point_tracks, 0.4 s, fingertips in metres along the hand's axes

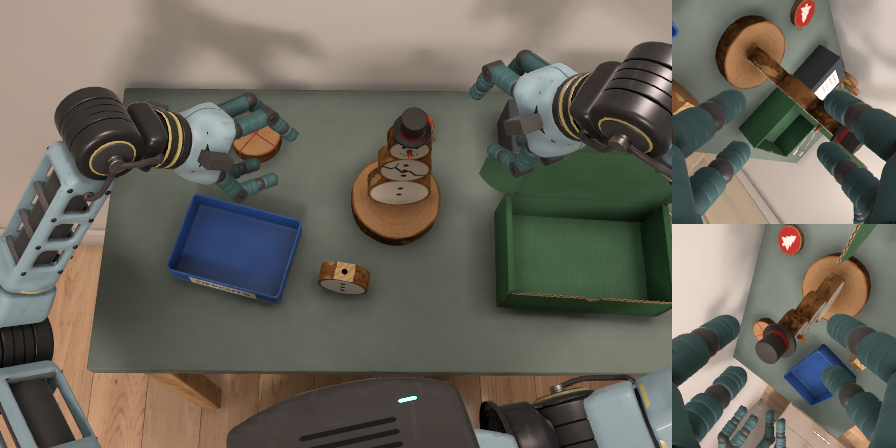R 181 -117 735, -27 -10 96, 32 93 19, 50, tips 19 -33 131, 19 33 131, -19 33 131, -19 -33 131. L -81 -89 813, 65 -2 76, 40 -84 -36, 45, tips 19 31 131, 19 -30 131, -19 -30 131, -19 30 131. Base. Camera 975, 1 -36 -93
0: (568.9, 108.0, 0.620)
1: (493.0, 83.6, 0.728)
2: (510.7, 145.8, 0.741)
3 thumb: (0.019, -0.033, 0.131)
4 index: (0.019, 0.033, 0.131)
5 middle: (-0.019, 0.033, 0.131)
6 ring: (-0.019, -0.033, 0.131)
10: (185.2, 141.0, 0.722)
11: (277.3, 124.3, 0.801)
12: (257.5, 172.2, 0.825)
13 thumb: (0.019, 0.031, 0.131)
14 index: (0.019, -0.030, 0.131)
15 middle: (-0.019, -0.030, 0.131)
16 ring: (-0.019, 0.030, 0.131)
base: (0.000, 0.000, 0.000)

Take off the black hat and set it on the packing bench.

0: (513.3, 73.4, 0.653)
1: (448.4, 72.7, 0.767)
2: (442.5, 135.0, 0.757)
3 thumb: (0.019, -0.034, 0.131)
4 index: (0.019, 0.035, 0.131)
5 middle: (-0.019, 0.035, 0.131)
6 ring: (-0.019, -0.034, 0.131)
10: (246.8, 120.3, 0.769)
11: (321.1, 123.2, 0.862)
12: (313.4, 173.4, 0.855)
14 index: (0.019, -0.031, 0.131)
15 middle: (-0.019, -0.031, 0.131)
16 ring: (-0.019, 0.031, 0.131)
